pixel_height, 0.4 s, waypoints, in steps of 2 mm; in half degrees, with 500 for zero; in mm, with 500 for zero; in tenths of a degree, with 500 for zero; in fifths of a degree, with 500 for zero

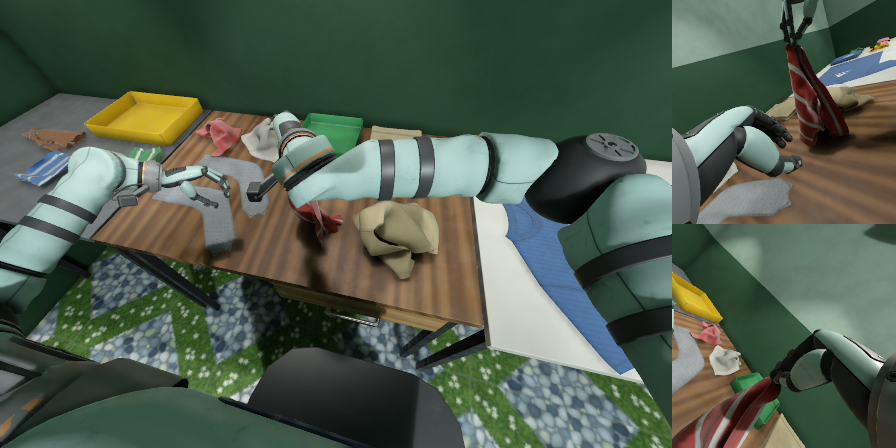R -99 290 394, -17 81 56, -23 -59 78, 0, tips 10 34 104, 17 33 102, 2 40 106. L -279 420 377, 49 86 -12, -70 31 -64, 22, tips 13 -22 104, 18 -57 105, 4 -57 105. Base. Head 14 49. Camera 1381, -2 81 58, 100 2 0

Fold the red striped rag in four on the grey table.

R287141549501499500500t507533480i497484489m503486492 L219197481500500500499t499501500i500500500m500500500 E499500
